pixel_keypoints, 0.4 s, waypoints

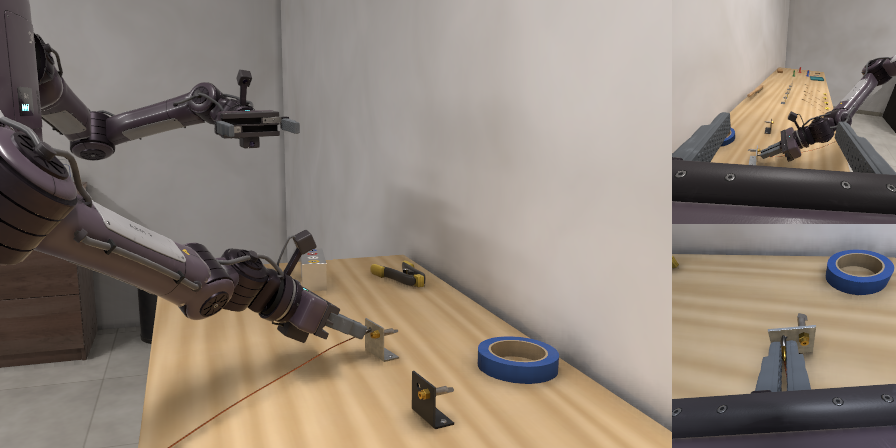R 29 157 926, 78 40 48, 46 16 -87, 5. L -131 -171 1109, 40 24 -89, -92 10 -38, 110. Camera 373, -1 -98 -19

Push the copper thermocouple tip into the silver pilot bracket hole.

R459610504520648501527653506 L409348500391359500461355500
